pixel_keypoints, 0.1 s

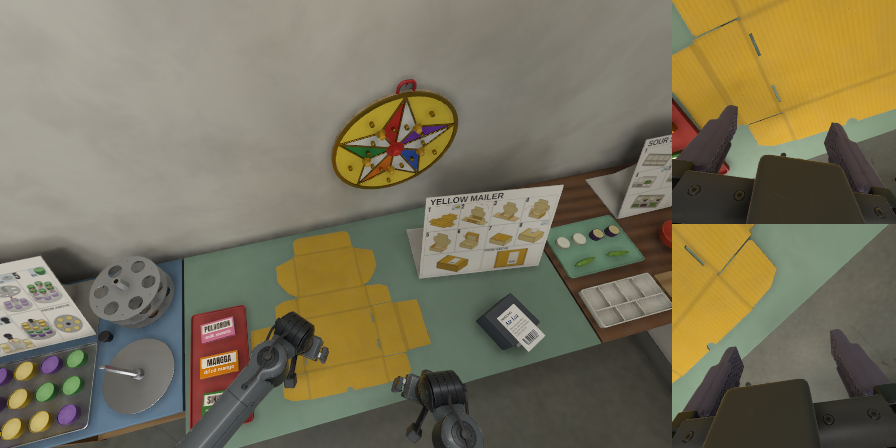R 199 428 812, -4 49 87, 93 33 -14, 94. L -80 337 864, 4 51 86, 93 28 -21, 94. Base. Head 21 60. Camera 1041, 0 -50 -86

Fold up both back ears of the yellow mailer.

R591750500556738500600765500 L463673500489698500450675500 B547482569
